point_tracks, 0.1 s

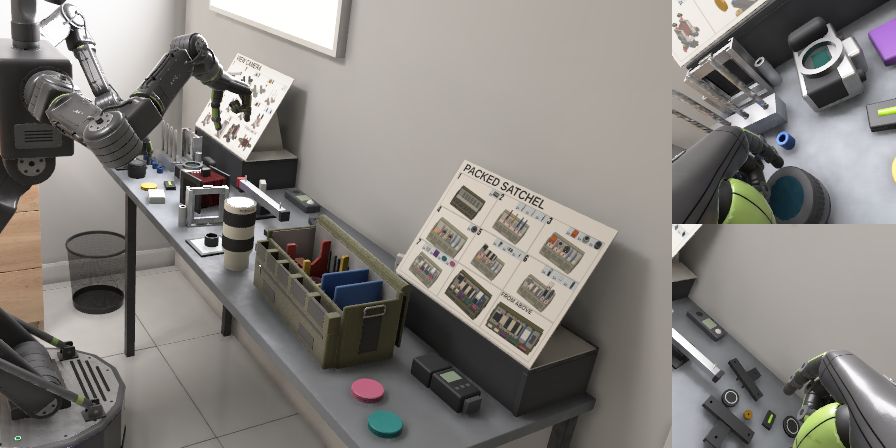R -249 -250 1700, 1 87 49, 75 -33 57, 45, tips 15 6 124, 15 87 125, 6 44 74, -10 40 66, -21 39 60. L -653 -201 2302, -15 93 34, -64 17 -75, 50, tips 15 -2 125, 15 -91 125, 6 -43 74, -10 -40 66, -21 -39 59. Base. Camera 814, 12 -92 -38
0: (228.0, 71.2, 1.641)
1: (220.7, 123.0, 1.681)
2: (243.1, 116.5, 1.718)
3: (0.015, 0.006, 0.124)
4: (0.015, 0.087, 0.125)
5: (0.006, 0.044, 0.074)
6: (-0.010, 0.040, 0.066)
7: (-0.021, 0.039, 0.060)
10: (137.7, 126.0, 2.261)
11: (126.5, 162.8, 2.276)
12: (144.8, 160.6, 2.328)
13: (0.015, -0.002, 0.125)
14: (0.015, -0.091, 0.125)
15: (0.006, -0.043, 0.074)
16: (-0.010, -0.040, 0.066)
17: (-0.021, -0.039, 0.059)
base: (0.000, 0.000, 0.000)

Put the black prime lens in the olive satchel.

0: (228.1, 71.2, 1.642)
1: (220.8, 123.0, 1.682)
2: (243.3, 116.4, 1.719)
3: (0.015, 0.005, 0.124)
6: (-0.010, 0.040, 0.065)
7: (-0.022, 0.039, 0.060)
10: (137.7, 126.0, 2.261)
11: (127.4, 162.7, 2.278)
12: (144.1, 160.7, 2.326)
13: (0.015, -0.005, 0.124)
14: (0.015, -0.085, 0.125)
17: (-0.020, -0.039, 0.059)
